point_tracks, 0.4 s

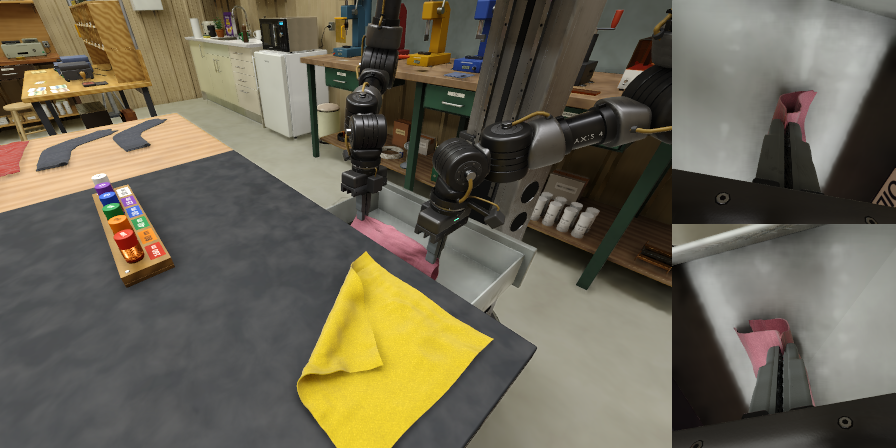R 68 -24 780, -1 86 51, 77 -32 55, 2. L 205 67 645, -3 81 58, -77 35 -53, 3. Base. Camera 1189, -2 -82 -57
0: (364.1, 168.6, 0.719)
1: (358.4, 214.8, 0.773)
2: (364.7, 212.1, 0.786)
10: (445.8, 206.6, 0.576)
11: (428.9, 257.0, 0.639)
12: (435.4, 252.7, 0.651)
base: (0.000, 0.000, 0.000)

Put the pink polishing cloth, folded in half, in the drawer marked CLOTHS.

0: (379.9, 180.0, 0.771)
1: (374.5, 220.9, 0.834)
2: (379.6, 218.2, 0.844)
10: (456.0, 215.5, 0.633)
11: (442.0, 261.5, 0.696)
12: (448.3, 256.8, 0.708)
